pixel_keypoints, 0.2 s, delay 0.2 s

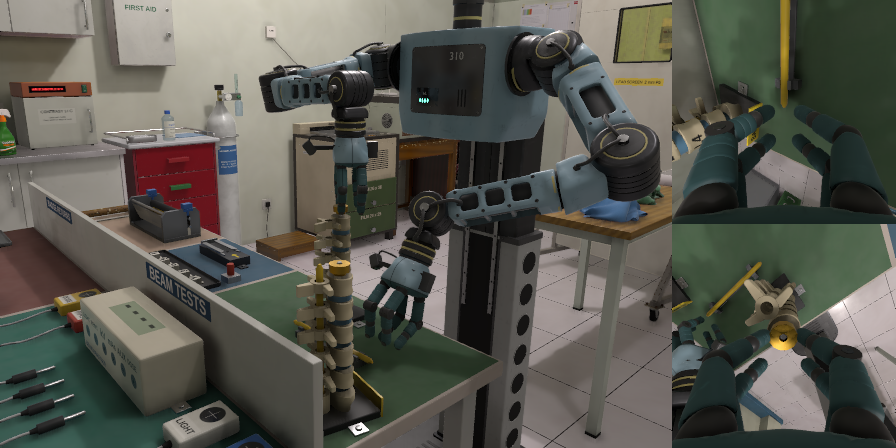R 27 -39 1069, 0 96 26, -8 -26 96, 24, tips 19 -21 131, 19 19 133, -19 27 131, -19 -27 131. L 83 187 913, -37 93 -9, 65 32 69, 19, tips 19 18 131, 19 -17 131, -19 -17 131, -19 17 131. Base. Camera 484, 0 -96 -26

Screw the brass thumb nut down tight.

R513379493511473501515468486t500511497i500487496m500500500r500500500 L574565500556667502540661498i500500500m500500500r500500500 B500500500
